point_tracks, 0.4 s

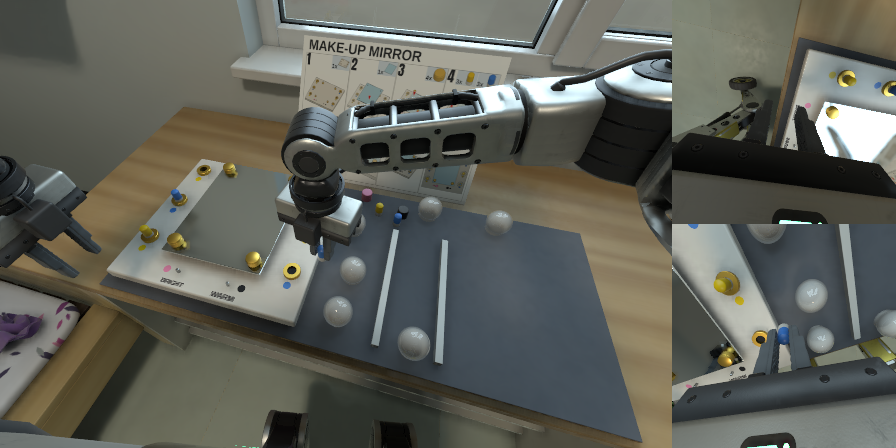R -23 42 481, 0 62 79, 91 33 -26, 14. L -363 47 409, -1 62 78, 29 -75 60, 30. Base. Head 5 52. Camera 507, 0 -62 -79
0: (317.2, 199.0, 0.387)
1: (311.9, 244.8, 0.485)
2: (330.4, 252.0, 0.477)
10: (1.0, 197.7, 0.315)
11: (91.1, 242.5, 0.424)
12: (62.1, 271.6, 0.394)
base: (0.000, 0.000, 0.000)
head: (0.079, 0.907)

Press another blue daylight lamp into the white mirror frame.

0: (276.4, 210.9, 0.395)
1: (282.6, 254.8, 0.493)
2: (293.2, 258.6, 0.488)
10: (1.0, 197.6, 0.315)
11: (91.2, 242.4, 0.424)
12: (62.1, 271.5, 0.394)
